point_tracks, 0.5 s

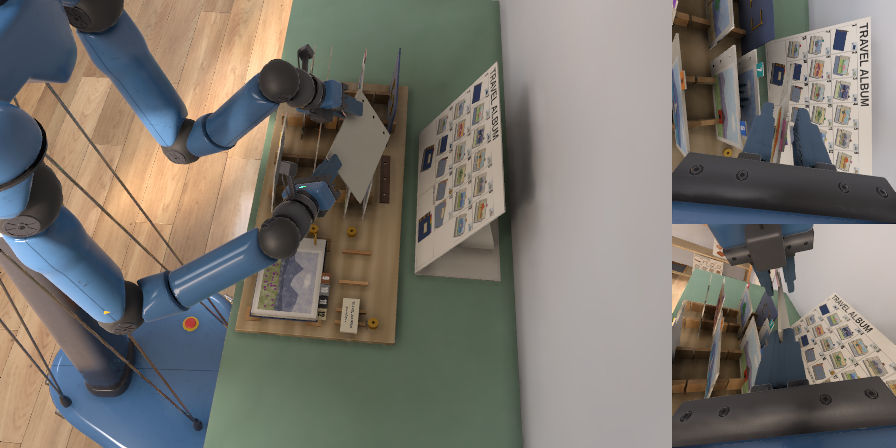R -6 -120 1428, 43 -65 63, 80 -6 -60, 2. L 31 -237 1489, 60 11 79, 80 -6 -60, 24. Base. Camera 1399, 0 -57 -82
0: (304.4, 200.7, 1.353)
1: (327.4, 163.2, 1.435)
2: (336.1, 161.9, 1.422)
10: (313.5, 94.2, 1.394)
11: (358.6, 107.0, 1.476)
12: (341.2, 110.3, 1.503)
base: (0.000, 0.000, 0.000)

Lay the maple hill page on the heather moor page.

0: (300.0, 208.6, 1.343)
1: (323.9, 170.2, 1.424)
2: (331.9, 169.2, 1.412)
10: (312.0, 80.5, 1.392)
11: (357.2, 94.3, 1.474)
12: (339.8, 97.8, 1.500)
